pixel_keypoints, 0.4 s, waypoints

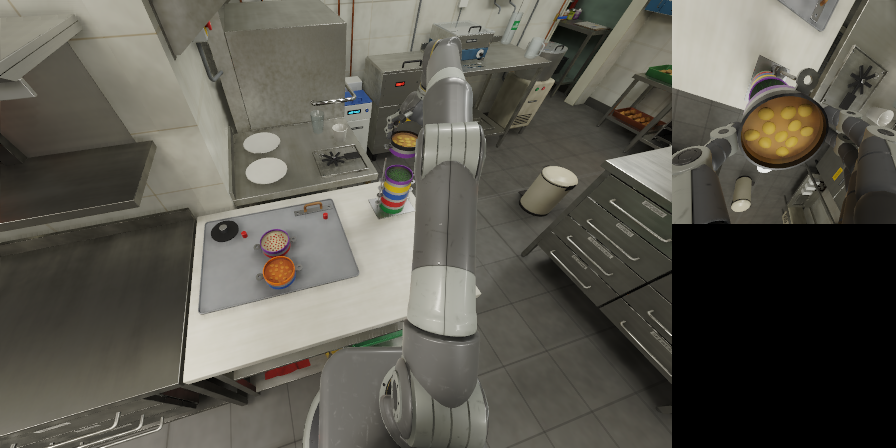R 252 -296 901, -8 47 88, -61 -72 33, 104, tips 0 -65 176, 30 57 178, 0 62 178, -30 95 176. Base. Camera 1688, 0 -64 -77

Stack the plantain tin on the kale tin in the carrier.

R583330500582387503561359498t500536496i500473497m500472498r500500500 B500500500
